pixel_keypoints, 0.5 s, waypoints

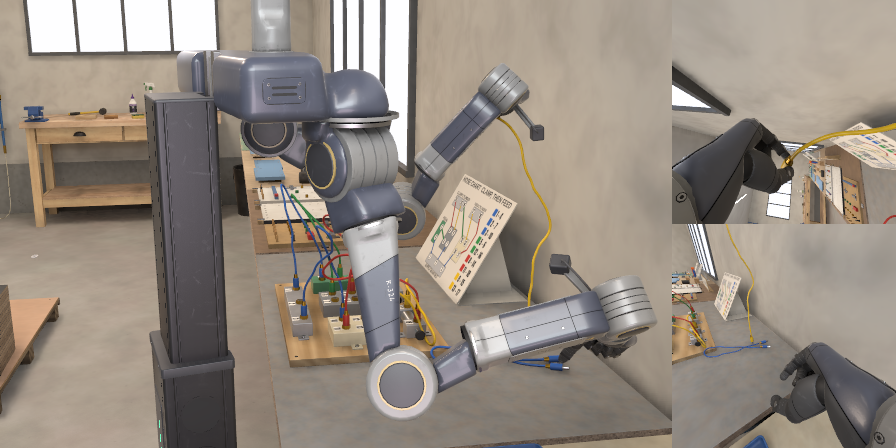R 373 199 1168, -32 67 67, 70 -32 64, 14, tips 15 27 124, 15 67 125, 6 44 74, -10 41 66, -22 39 60. L 332 -231 1548, -28 29 91, -74 54 -40, 2, tips 13 -35 124, 16 -59 126, 7 -46 62, -10 -44 55, -22 -42 50. Base. Camera 1524, -1 -97 -25

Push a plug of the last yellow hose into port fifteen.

R777619500729692502738680499t500500500i500500500m500500500r500500499l500499499 L663331549640386540644381539t503483494i502518494m500500500r500501501l500500500 B500500500
